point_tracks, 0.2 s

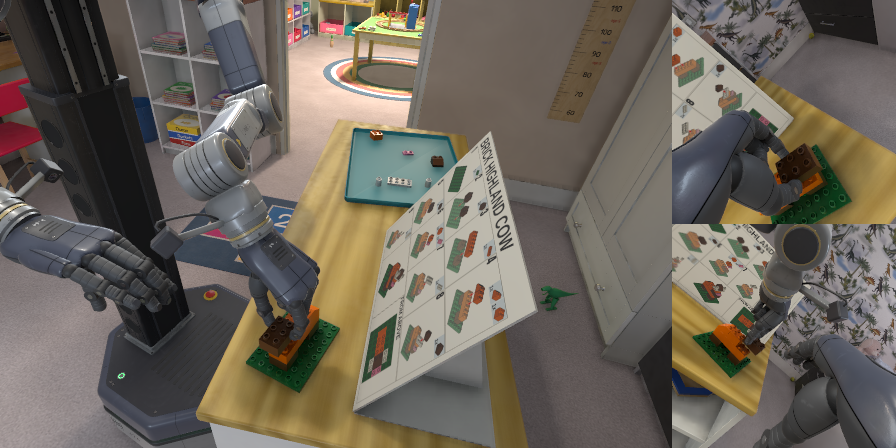R -262 92 490, 37 82 45, 91 -22 -34, 96, tips 15 -12 123, 21 106 124, 4 106 125, -13 107 122, -28 104 102. L -75 143 539, -6 80 59, -86 -34 38, 15, tips 16 -26 124, 16 -66 125, 7 -45 62, -10 -42 56, -22 -42 51. Base. Camera 1311, 6 -79 -61
0: (65.4, 218.3, 0.436)
1: (97.7, 302.3, 0.510)
2: (163.9, 288.0, 0.470)
3: (0.015, -0.012, 0.123)
4: (0.021, 0.106, 0.124)
5: (0.004, 0.106, 0.125)
6: (-0.013, 0.107, 0.122)
7: (-0.028, 0.104, 0.102)
10: (279.6, 261.2, 0.468)
11: (271.9, 319.3, 0.546)
12: (292.1, 330.4, 0.532)
13: (0.016, -0.026, 0.124)
14: (0.016, -0.066, 0.125)
15: (0.007, -0.045, 0.062)
16: (-0.010, -0.042, 0.056)
17: (-0.022, -0.042, 0.051)
base: (0.000, 0.000, 0.000)

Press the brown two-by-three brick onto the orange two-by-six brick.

0: (65.5, 218.2, 0.436)
1: (97.7, 302.3, 0.510)
2: (164.0, 288.0, 0.470)
10: (279.9, 266.7, 0.475)
11: (276.2, 326.1, 0.549)
12: (287.5, 332.4, 0.542)
13: (0.018, -0.045, 0.119)
14: (0.018, -0.048, 0.119)
16: (-0.010, -0.042, 0.057)
